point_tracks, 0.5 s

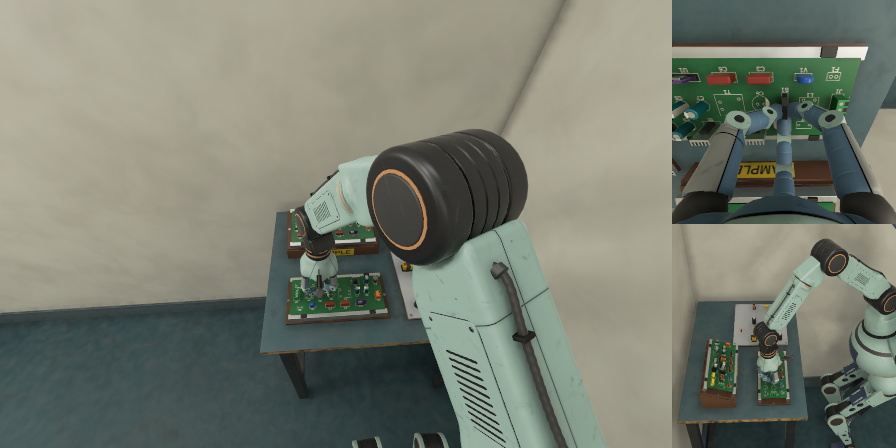R -43 176 728, -1 74 67, -90 -30 32, 3, tips 0 -8 147, 10 5 146, -8 4 146. Base. Camera 685, 0 -69 -73
0: (317.7, 259.0, 0.647)
1: (323.0, 289.4, 0.724)
2: (315.6, 286.2, 0.731)
3: (0.000, -0.008, 0.147)
4: (0.010, 0.005, 0.146)
5: (-0.008, 0.004, 0.146)
base: (0.000, 0.000, 0.000)

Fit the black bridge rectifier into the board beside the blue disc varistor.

0: (317.7, 259.1, 0.648)
1: (324.2, 289.9, 0.723)
2: (314.4, 285.7, 0.733)
3: (0.000, -0.013, 0.147)
4: (0.013, 0.008, 0.147)
5: (-0.012, 0.007, 0.146)
